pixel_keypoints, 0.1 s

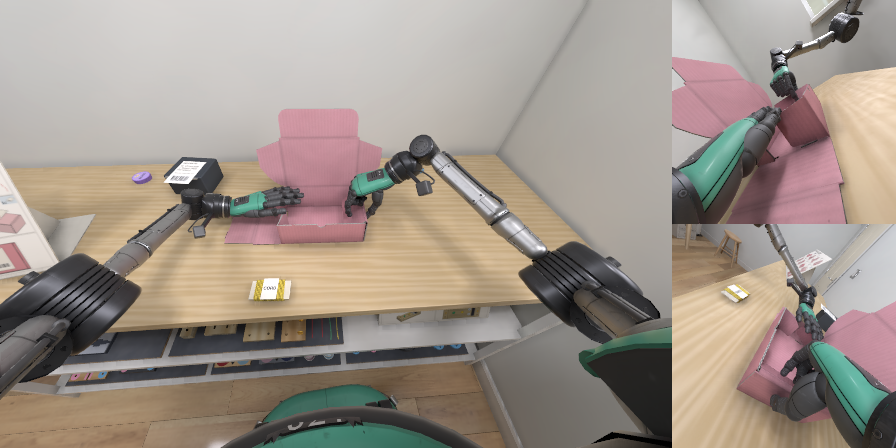R 61 -28 606, -15 67 73, -99 -10 -12, 19, tips 15 23 125, 15 69 125, 6 44 70, -10 41 63, -21 40 56. L -165 -3 655, 60 49 63, -77 56 29, 29, tips 47 -104 78, 27 -144 97, 4 -154 102, -17 -148 94, -39 -126 81. Base. Head -8 43. Camera 488, 1 -67 -74

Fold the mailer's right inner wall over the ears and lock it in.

R533429504526484503515482504t500502500i500500500m500500501r500499501l501500501 L409468510436511507451494506t503500499i500500500m500500500r500504505l499506507 B500500500 E500500
